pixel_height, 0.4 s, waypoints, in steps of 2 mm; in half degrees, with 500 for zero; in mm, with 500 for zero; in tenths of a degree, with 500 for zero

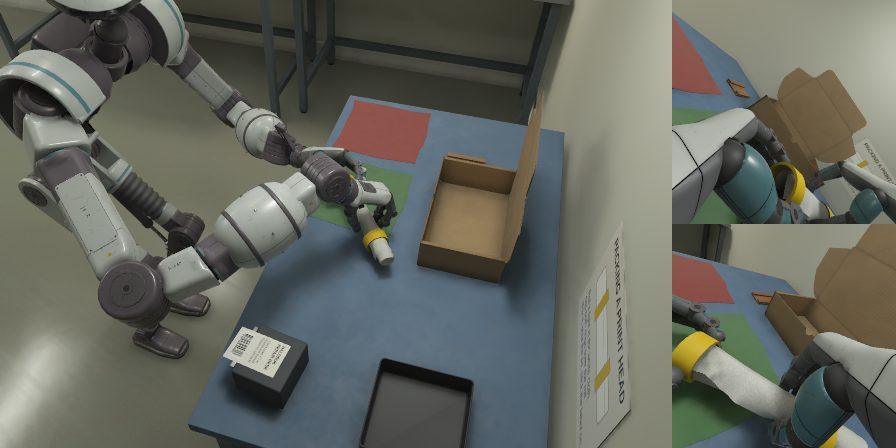R 75 1030 955, 0 100 6, 93 -3 36, 31, tips 20 28 154, 29 80 155, 6 80 155. L 22 1019 1084, 36 0 -93, -93 -1 -36, 50, tips 21 -19 153, 30 -90 154, 6 -90 154. Base. Camera 1939, 0 74 68, 100 0 0

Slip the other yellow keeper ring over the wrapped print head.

R367220456500500500485t502525494i500484495m500491496 L346183461500500500485t501487499i500508499m500505499 B500500500
